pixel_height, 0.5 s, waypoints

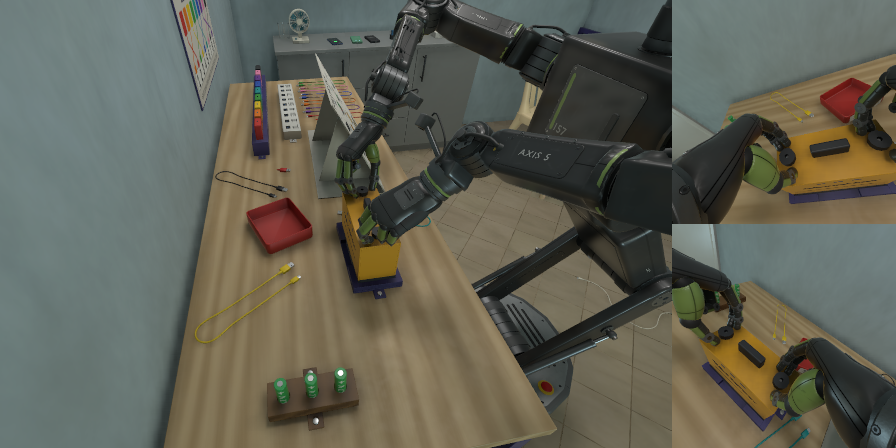R 57 427 594, 16 95 -27, -88 2 -47, 30, tips 16 25 124, 24 70 125, 7 70 125, -10 43 57, -22 41 52. L 82 427 457, -12 96 26, 91 0 41, 33, tips 15 -23 124, 23 -71 126, 6 -71 125, -10 -41 61, -22 -40 56. Base. Camera 566, 0 67 74, 100 0 0

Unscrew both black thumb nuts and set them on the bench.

R362187139501586499501t500500500i500500500m499500500r500498504l501499503 L378230139501577500499t500500500i500500500m500501500r499500503l501501504 B500500500
